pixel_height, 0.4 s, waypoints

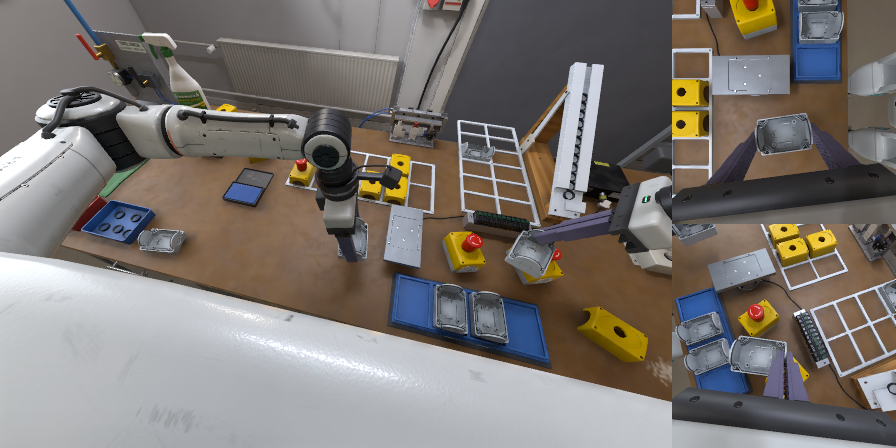R 446 416 238, -28 93 25, 69 1 72, 3. L 39 446 251, 19 98 -3, -11 -1 -99, 91. Base. Head 13 57. Camera 547, 0 84 54, 100 0 0

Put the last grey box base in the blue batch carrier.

R552283114505452508497 L394261104500509499490 B500500500
